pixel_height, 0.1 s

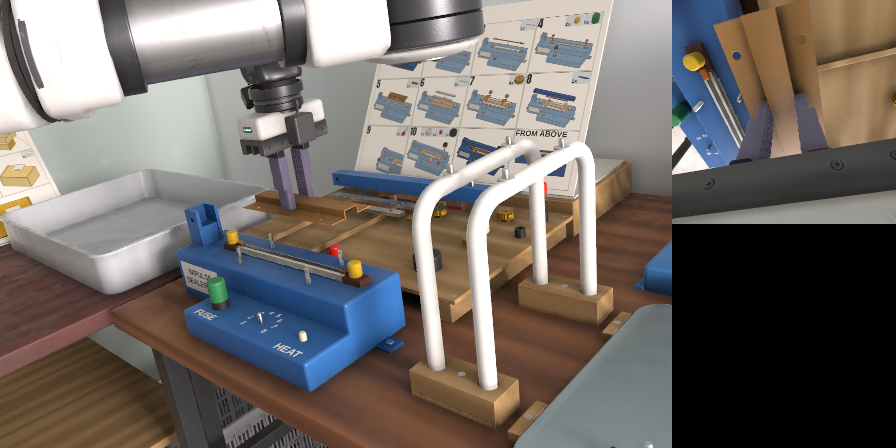R -90 237 802, 1 100 1, 71 -1 71, 23. Base. Camera 328, -5 33 94, 99 15 0

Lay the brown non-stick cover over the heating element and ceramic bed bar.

R285209090499500501489 B500500500
